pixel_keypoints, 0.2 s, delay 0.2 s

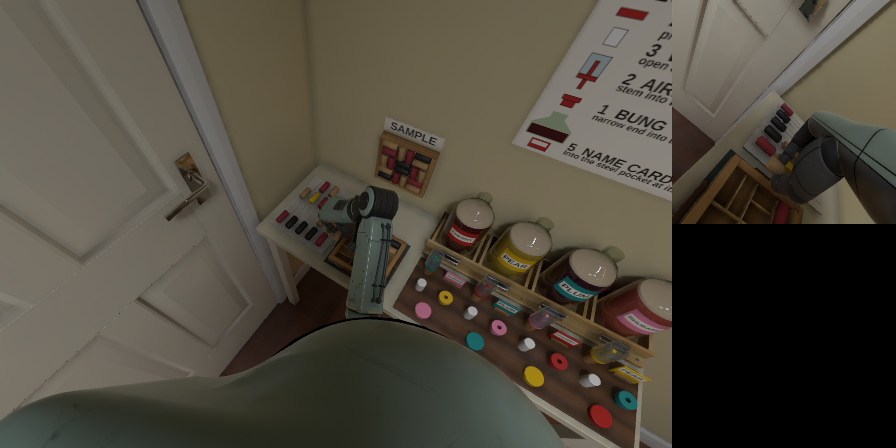R 8 22 873, 12 46 88, -83 -44 34, 6, tips 20 38 148, 21 74 150, 9 53 77, -13 50 69. Base. Head 21 55. Camera 802, 0 -57 -82

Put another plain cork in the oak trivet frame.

R519511455523540462518536459t501507498i501493498m500502499r500501498 B500500500
